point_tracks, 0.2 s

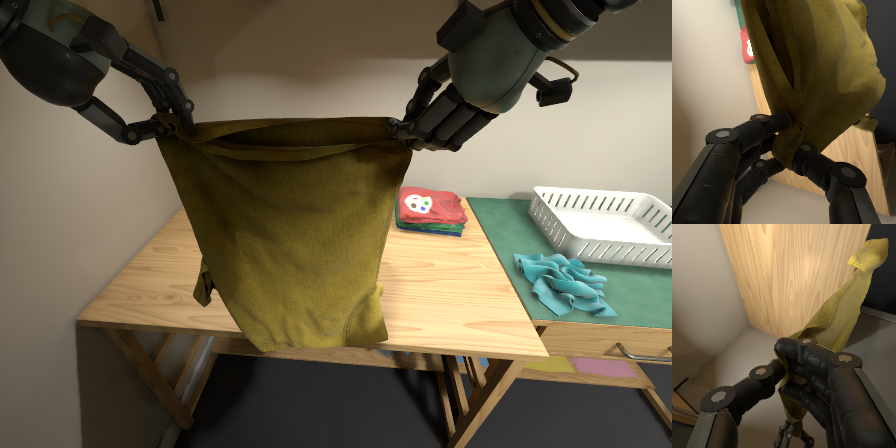R 92 -119 355, -44 28 85, -4 94 -33, 0, tips 0 -6 143, 23 2 144, 0 11 148, -23 3 144. L -207 -128 363, 39 26 88, -34 93 -13, 0, tips 0 4 142, 23 -3 144, 0 -12 147, -23 -3 144. Base. Head 2 36. Camera 623, 0 -81 -59
0: (501.6, 47.8, 0.252)
1: (409.8, 118.8, 0.358)
2: (410.6, 132.4, 0.351)
3: (0.000, -0.006, 0.143)
4: (0.023, 0.002, 0.144)
5: (0.000, 0.011, 0.148)
6: (-0.023, 0.003, 0.144)
10: (48.8, 44.1, 0.257)
11: (166.4, 128.3, 0.362)
12: (172.9, 114.1, 0.364)
13: (0.000, 0.004, 0.142)
14: (0.023, -0.003, 0.144)
15: (0.000, -0.012, 0.147)
16: (-0.023, -0.003, 0.144)
base: (0.000, 0.000, 0.000)
head: (0.036, 0.629)

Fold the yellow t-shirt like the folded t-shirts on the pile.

0: (502.1, 47.5, 0.252)
1: (410.0, 118.7, 0.357)
2: (410.8, 132.3, 0.351)
3: (0.000, 0.001, 0.140)
4: (0.023, 0.003, 0.144)
5: (0.000, 0.000, 0.144)
6: (-0.023, 0.002, 0.144)
10: (48.1, 43.9, 0.256)
11: (166.0, 128.2, 0.361)
12: (172.5, 114.0, 0.364)
13: (0.000, -0.001, 0.140)
14: (0.023, -0.002, 0.144)
15: (0.000, -0.003, 0.144)
16: (-0.023, -0.002, 0.144)
head: (0.037, 0.631)
